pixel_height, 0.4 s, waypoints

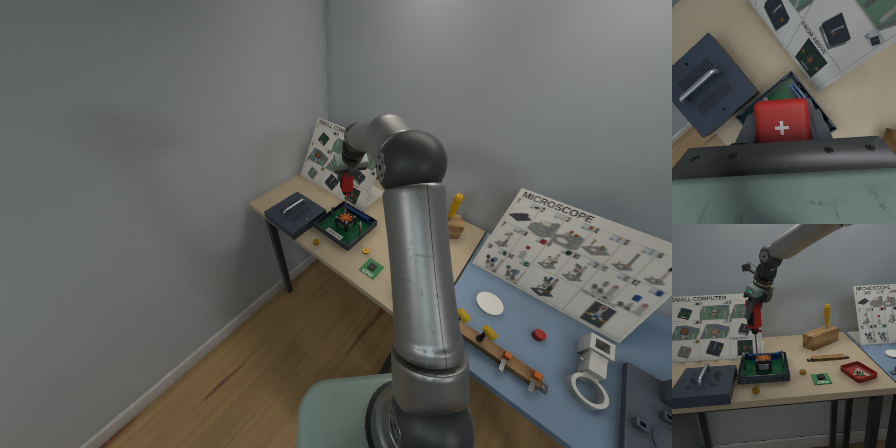R 38 514 743, -10 90 43, 97 0 23, 42. Head -5 46. Camera 740, 0 72 70, 100 0 0

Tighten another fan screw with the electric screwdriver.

R345178216500500500490
